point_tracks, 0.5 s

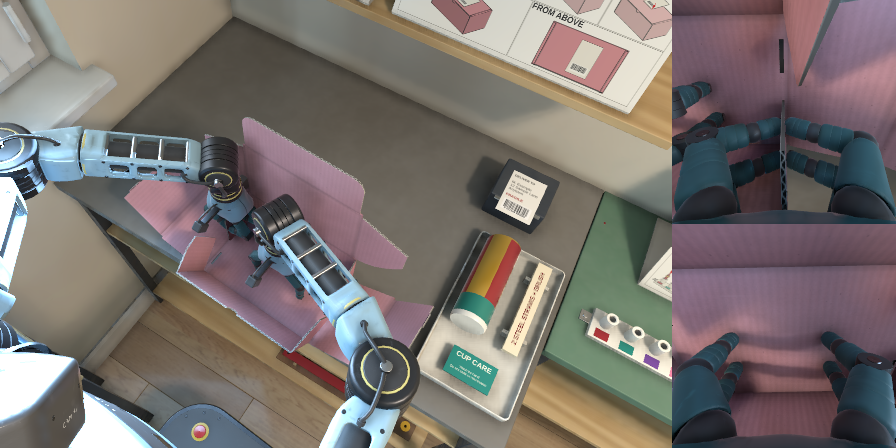R -107 98 995, -6 48 88, -82 -52 23, 85, tips 19 -55 131, 19 47 131, -19 54 131, -19 -56 131. L -206 1 1020, -4 47 88, -82 -52 24, 0, tips 19 7 109, 19 -8 109, -19 -6 107, -19 8 107. Base. Camera 940, 5 -48 -88
0: (279.9, 245.6, 0.890)
1: (303.2, 285.7, 0.983)
2: (261.6, 257.6, 1.007)
3: (0.019, -0.055, 0.131)
4: (0.019, 0.047, 0.131)
5: (-0.019, 0.054, 0.131)
6: (-0.019, -0.056, 0.131)
10: (227.0, 193.4, 0.914)
11: (232.0, 221.1, 1.022)
12: (239.4, 226.1, 1.017)
13: (0.019, 0.007, 0.109)
14: (0.019, -0.008, 0.109)
15: (-0.019, -0.006, 0.107)
16: (-0.019, 0.008, 0.107)
base: (0.000, 0.000, 0.000)

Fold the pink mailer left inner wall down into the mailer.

0: (285.4, 245.9, 0.871)
1: (310.3, 287.4, 0.964)
2: (265.5, 257.3, 0.989)
3: (0.018, -0.053, 0.131)
4: (0.019, 0.053, 0.131)
6: (-0.019, -0.054, 0.132)
10: (227.5, 194.8, 0.919)
11: (231.9, 222.6, 1.027)
12: (239.2, 227.7, 1.022)
13: (0.019, -0.001, 0.102)
14: (0.019, 0.006, 0.095)
15: (-0.019, 0.004, 0.100)
16: (-0.019, -0.005, 0.099)
